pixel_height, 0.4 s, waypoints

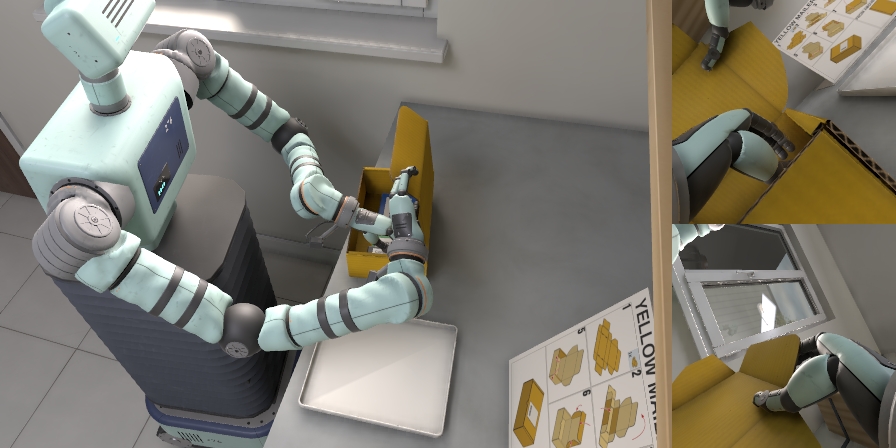R 70 725 684, 41 31 86, -26 -86 43, 48, tips 20 12 106, 16 72 106, 4 74 105. L 39 908 698, 49 85 -17, -80 52 29, 10, tips 13 -29 104, 18 -52 105, 3 -52 105. Base. Camera 952, -7 76 65, 100 9 0

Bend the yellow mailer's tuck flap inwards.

R410204191497499483503t493495499i501495500m500495500 L397251037500500501523t501523503i500499500m500500500 B500500500
